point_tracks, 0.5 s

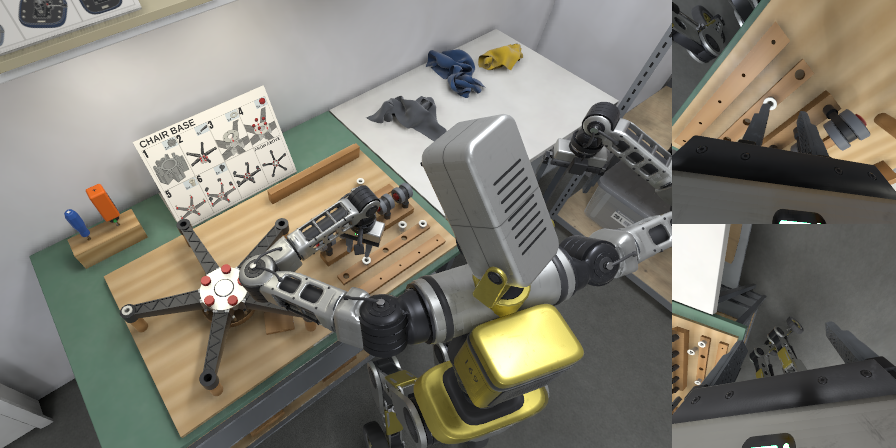R 582 -107 1137, 1 58 81, 96 23 -17, 110. L 62 70 1196, -1 58 81, -94 -27 18, 39. Base. Camera 1124, -1 -58 -81
0: (581.6, 147.9, 1.039)
1: (534.6, 176.0, 1.148)
2: (587.3, 186.9, 1.125)
10: (360.4, 223.0, 1.098)
11: (347.4, 245.6, 1.201)
12: (368.2, 251.8, 1.191)
base: (0.000, 0.000, 0.000)

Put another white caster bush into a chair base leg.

0: (581.6, 147.9, 1.039)
1: (534.6, 176.0, 1.148)
2: (587.3, 187.0, 1.125)
10: (368.6, 226.9, 1.124)
11: (356.2, 248.2, 1.229)
12: (376.0, 255.5, 1.215)
